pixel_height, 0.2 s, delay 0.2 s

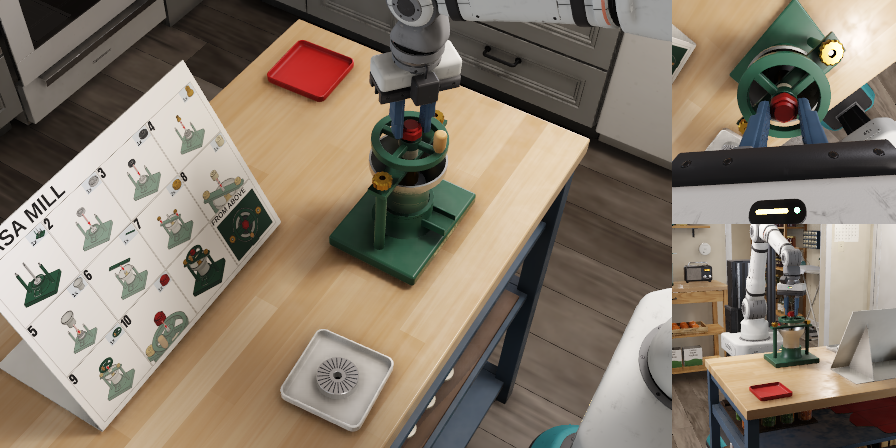R 100 901 929, 0 100 0, 95 0 31, 30. Base. Camera 1116, 0 77 64, 100 0 0

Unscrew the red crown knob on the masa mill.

R409124214500441501510 B500500500
